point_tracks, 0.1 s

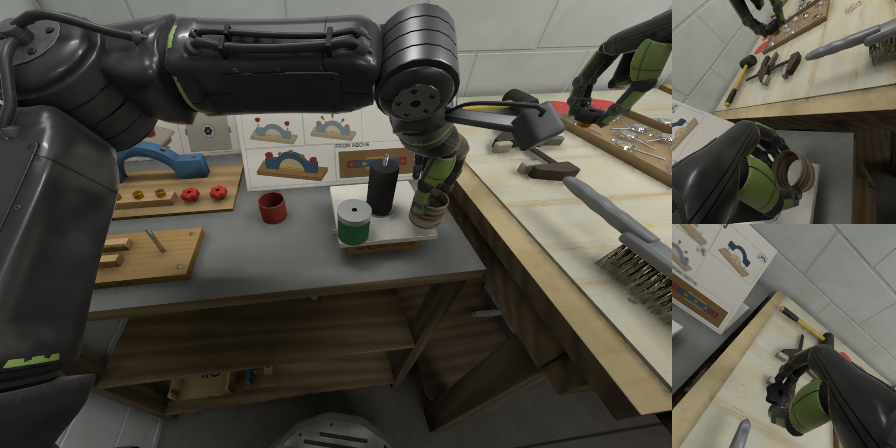R 390 -171 388, 1 72 69, -10 -69 72, 27, tips 15 24 124, 24 67 126, 7 65 125, -10 43 55, -22 42 50. L 147 -40 399, 0 71 71, -68 52 -52, 45, tips 15 -17 124, 22 -78 126, 4 -76 126, -12 -71 122, -28 -73 109. Base. Head 7 45. Camera 320, 0 -71 -70
0: (662.3, 6.8, 0.304)
1: (605.7, 116.3, 0.371)
2: (580.2, 104.7, 0.404)
3: (0.015, 0.024, 0.124)
4: (0.024, 0.067, 0.126)
5: (0.007, 0.065, 0.125)
6: (-0.010, 0.043, 0.055)
7: (-0.022, 0.042, 0.050)
10: (455.0, 121.7, 0.314)
11: (418.9, 207.8, 0.382)
12: (439.1, 188.3, 0.416)
13: (0.015, -0.017, 0.124)
14: (0.022, -0.078, 0.126)
15: (0.004, -0.076, 0.126)
16: (-0.012, -0.071, 0.122)
17: (-0.028, -0.073, 0.109)
base: (0.000, 0.000, 0.000)
head: (0.120, 0.777)

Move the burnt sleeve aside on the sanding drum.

0: (662.8, 6.5, 0.304)
1: (601.6, 114.1, 0.376)
2: (584.2, 106.2, 0.399)
3: (0.017, 0.039, 0.120)
4: (0.023, 0.058, 0.124)
5: (0.007, 0.059, 0.123)
10: (450.4, 135.8, 0.327)
11: (418.8, 214.3, 0.399)
12: (434.1, 199.1, 0.425)
13: (0.016, -0.030, 0.122)
14: (0.021, -0.068, 0.124)
15: (0.005, -0.071, 0.124)
